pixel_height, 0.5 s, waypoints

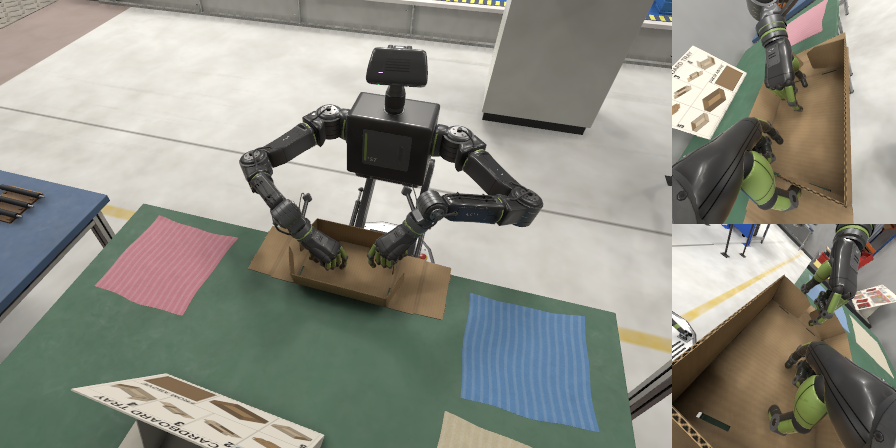R -40 1002 773, 2 100 -1, 95 -2 -31, 40, tips 15 10 118, 15 87 121, 6 44 74, -10 40 66, -22 39 59. L 128 955 743, 1 100 0, 94 -1 34, 43, tips 14 -7 120, 15 -87 121, 6 -43 74, -10 -40 66, -22 -39 60. Base. Camera 1014, -1 73 68, 100 2 0

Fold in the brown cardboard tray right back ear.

R327264002502500503497t499500500i501493501m500500500r500500499l500500500 L377256058500512500499t499499499i500500499m501500501r500500500l500500500 B500500500
